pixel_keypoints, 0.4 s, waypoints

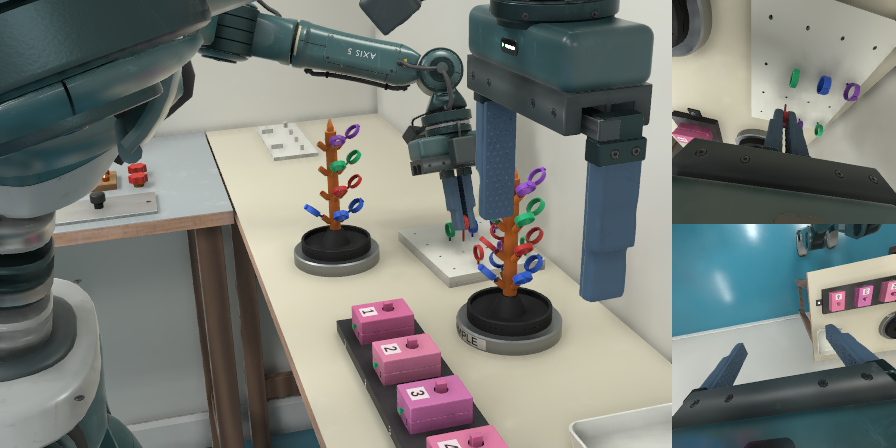R 117 5 488, 5 93 37, -27 -35 90, 110. L 177 -4 1207, 17 99 2, 95 -16 28, 6. Base. Camera 515, -5 -93 -37

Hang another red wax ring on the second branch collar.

R715188500 L555265527588381526575387529 B500500500
